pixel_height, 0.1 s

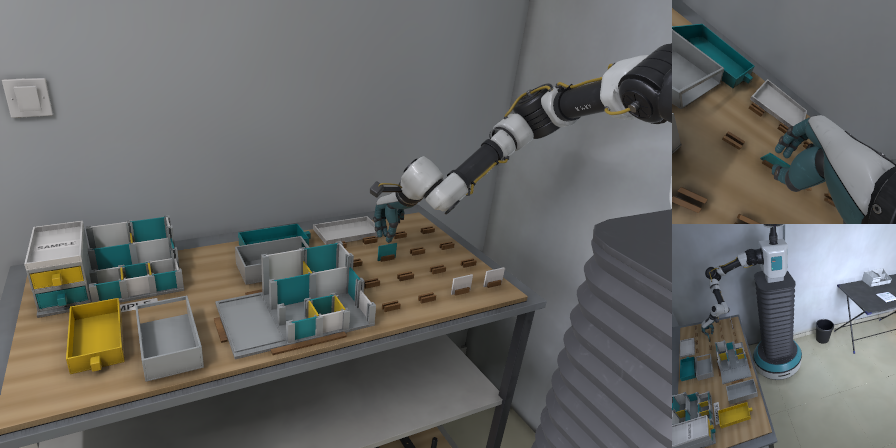R 148 592 1139, -1 100 0, -39 0 92, 16, tips 15 31 124, 24 62 125, 6 63 125, -10 41 66, -21 39 59. Base. Camera 692, 2 44 90, 100 -3 0

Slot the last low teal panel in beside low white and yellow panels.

R388236082500500499501t500500500i500500500m500500500r500500500l500500499 B500500500
